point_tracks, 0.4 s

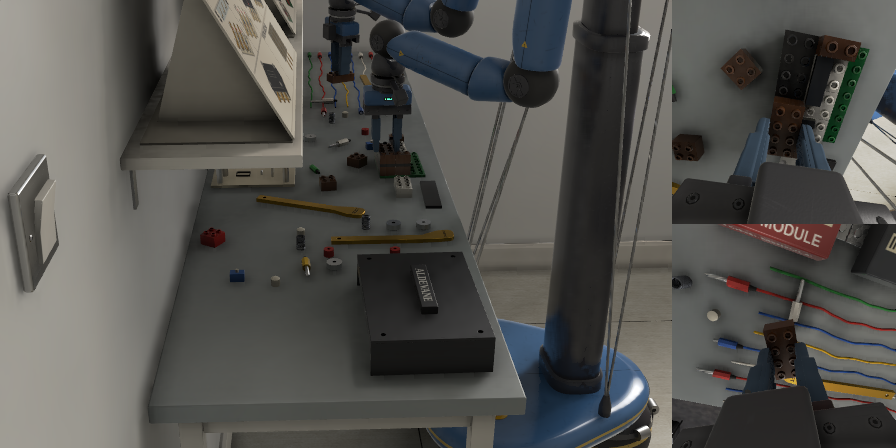R 12 -395 2338, -2 90 43, -50 -39 78, 24. L 104 -166 1923, 0 89 45, 100 -3 5, 31. Base. Camera 1505, -1 -91 -42
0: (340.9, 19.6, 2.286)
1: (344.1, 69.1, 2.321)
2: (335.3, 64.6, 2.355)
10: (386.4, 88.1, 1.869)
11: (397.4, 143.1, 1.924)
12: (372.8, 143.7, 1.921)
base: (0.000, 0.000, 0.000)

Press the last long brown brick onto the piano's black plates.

0: (351.9, 25.7, 2.176)
1: (355.9, 76.7, 2.217)
2: (345.4, 73.9, 2.236)
10: (387.2, 84.7, 1.855)
11: (398.4, 140.2, 1.910)
12: (373.6, 140.8, 1.907)
